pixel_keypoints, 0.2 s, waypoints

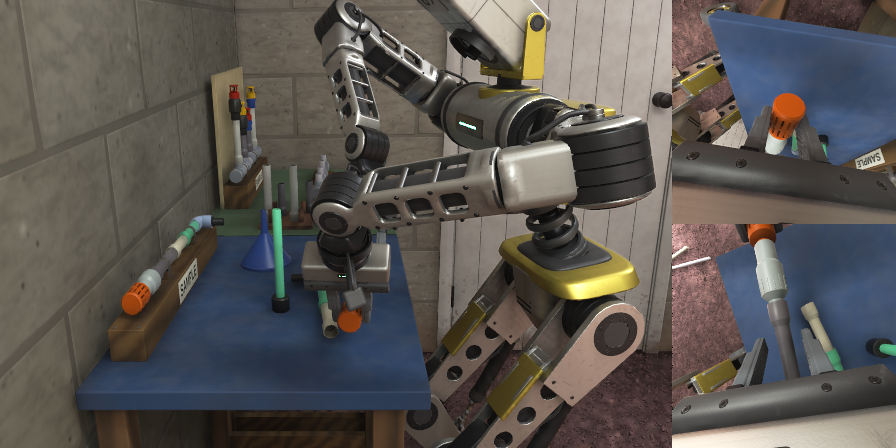R 43 75 1033, -5 99 -15, -99 -2 14, 44. L 22 125 893, 7 71 70, -99 -2 13, 31. Base. Camera 472, -2 -96 -29

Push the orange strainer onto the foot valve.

R528436502 L509544500508629498521630502 B500500500
